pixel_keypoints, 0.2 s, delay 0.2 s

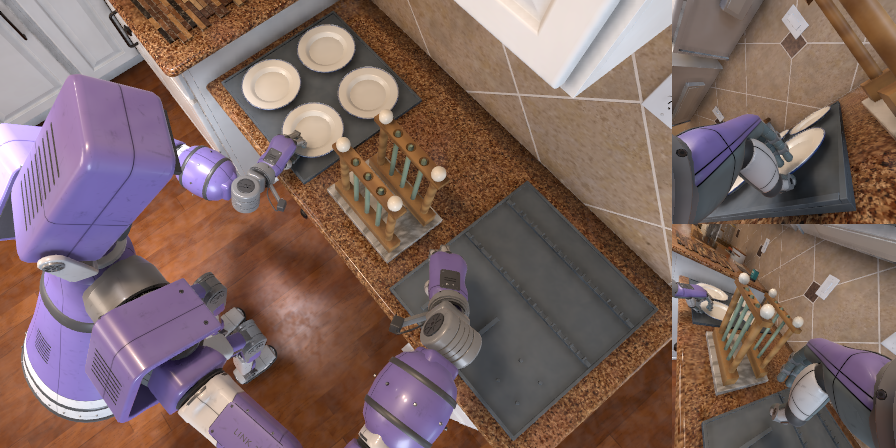R 193 99 900, 8 16 98, 18 -97 15, 33, tips 15 23 124, 23 71 126, 6 71 125, -10 40 66. L -101 -197 1226, 32 -22 92, -36 87 33, 17, tips 15 -31 124, 24 -63 126, 6 -63 125, -10 -40 66. Base. Camera 1118, -5 -33 -94

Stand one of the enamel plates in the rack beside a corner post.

R606568500594596500599552501t500500500m500500500r500500500 L442394501459396500463381502t500500501i500509500m500508500r500500500 B500500500
